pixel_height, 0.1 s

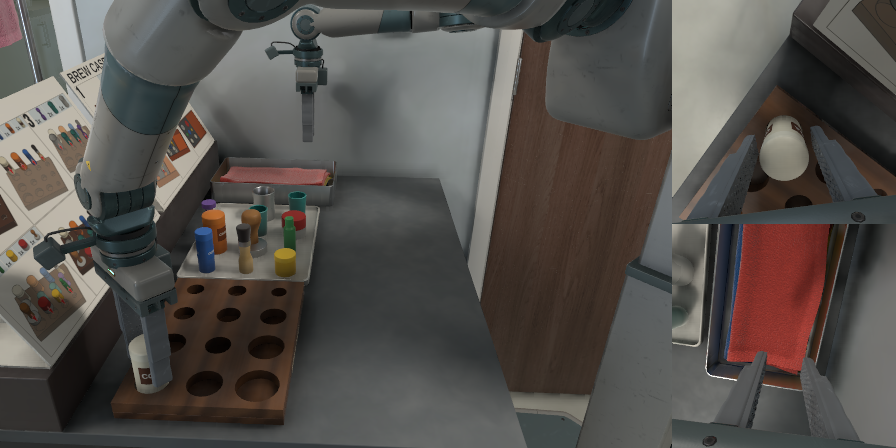R -62 428 1314, 0 100 0, 3 0 100, 39. L -243 506 577, 0 100 0, -69 0 73, 60. Base. Camera 571, 1 46 89, 100 -1 0

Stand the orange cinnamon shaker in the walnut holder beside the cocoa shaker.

R307133143 L148358069500500500500 B500500500
